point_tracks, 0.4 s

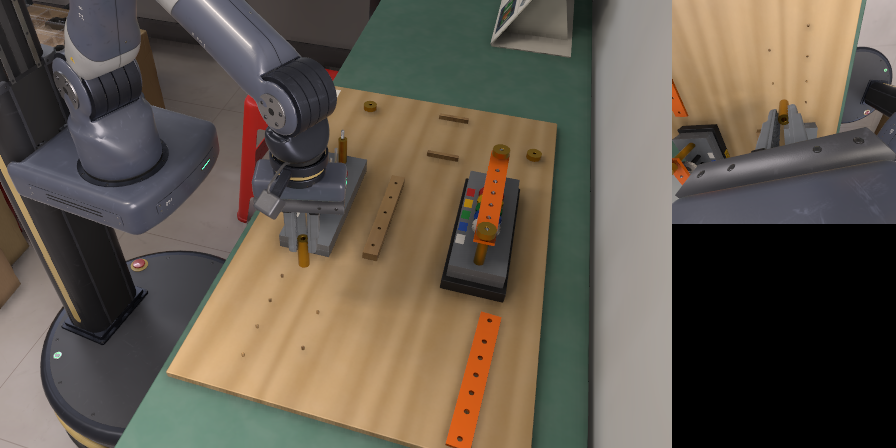R -44 23 807, -1 72 69, -100 -5 4, 15. Base. Camera 1521, 0 -72 -70
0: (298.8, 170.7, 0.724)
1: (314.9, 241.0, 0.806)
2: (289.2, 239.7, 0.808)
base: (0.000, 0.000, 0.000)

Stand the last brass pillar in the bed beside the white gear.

0: (301.5, 101.8, 0.765)
1: (311.4, 174.9, 0.848)
2: (297.1, 174.2, 0.849)
